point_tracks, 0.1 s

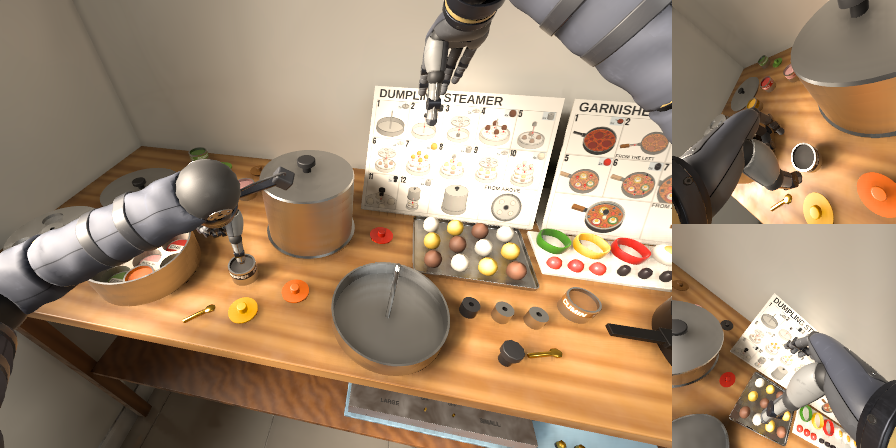R 146 -192 479, 0 74 68, 15 -67 73, 96, tips 15 -12 123, 21 106 124, 4 106 125, -13 107 122, -28 104 102. L -192 35 577, -1 74 68, 47 60 -65, 45, tips 15 -6 124, 15 -87 125, 6 -44 74, -10 -40 66, -22 -39 59. Base. Head 8 43. Camera 1377, 0 -74 -68
0: (447.2, 8.1, 0.398)
1: (431.2, 116.0, 0.437)
2: (425.6, 87.9, 0.521)
3: (0.015, -0.012, 0.123)
4: (0.021, 0.106, 0.124)
5: (0.004, 0.106, 0.125)
6: (-0.013, 0.107, 0.122)
7: (-0.028, 0.104, 0.102)
10: (217.5, 189.9, 0.496)
11: (238.2, 252.5, 0.556)
12: (229.4, 230.8, 0.598)
13: (0.015, -0.006, 0.124)
14: (0.015, -0.087, 0.125)
15: (0.006, -0.044, 0.074)
16: (-0.010, -0.040, 0.066)
17: (-0.022, -0.039, 0.059)
base: (0.000, 0.000, 0.000)
head: (0.147, 0.744)

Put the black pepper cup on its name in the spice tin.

0: (447.2, 8.0, 0.397)
1: (431.2, 116.0, 0.437)
2: (425.5, 87.9, 0.521)
10: (221.0, 199.7, 0.509)
11: (242.4, 259.2, 0.570)
12: (230.7, 238.7, 0.610)
17: (-0.021, -0.039, 0.058)
